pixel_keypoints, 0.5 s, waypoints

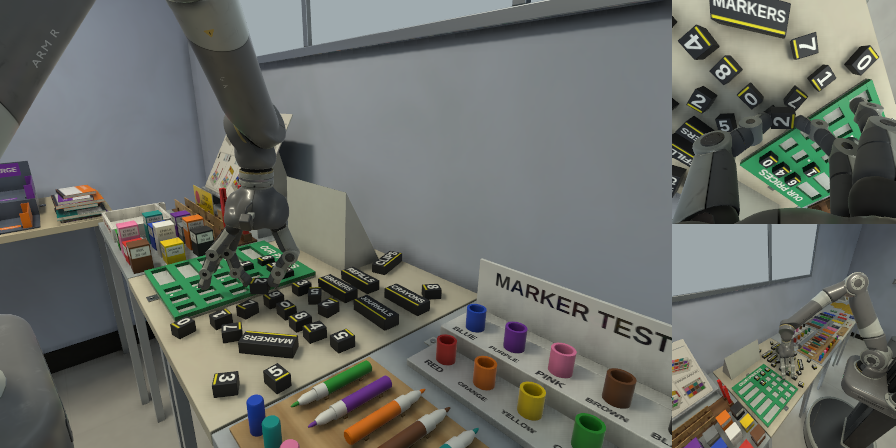R -146 98 765, -4 95 32, -100 -6 5, 29, tips 0 -29 175, 30 94 176, 0 24 178, -30 103 173. Base. Camera 1253, -3 -95 -32

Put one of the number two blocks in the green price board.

R370474590381557591364559570t500506498i500500500m500491498r500498501 B500500500
